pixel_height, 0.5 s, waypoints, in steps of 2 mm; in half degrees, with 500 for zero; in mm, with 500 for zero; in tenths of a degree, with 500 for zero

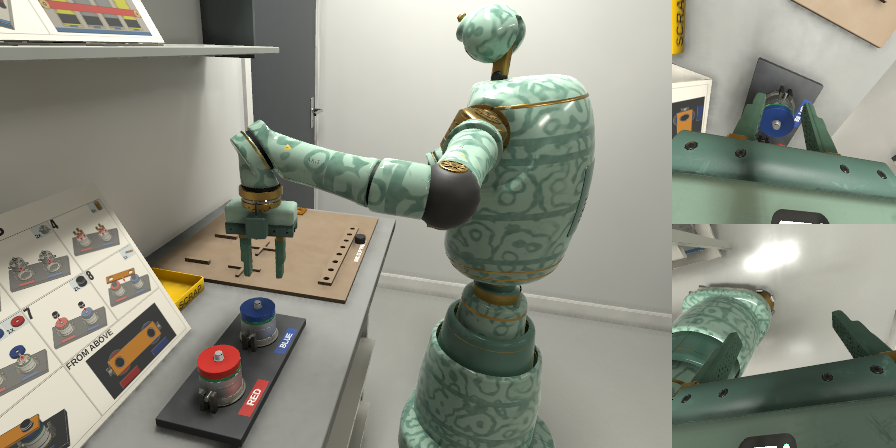R 357 564 1418, 0 100 0, 22 0 97, 110. L -114 363 652, 0 100 0, 100 0 -8, 44. Base. Camera 1331, 1 39 92, 100 -3 0

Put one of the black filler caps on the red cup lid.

R430217384 L284237484500455500500 B500500500
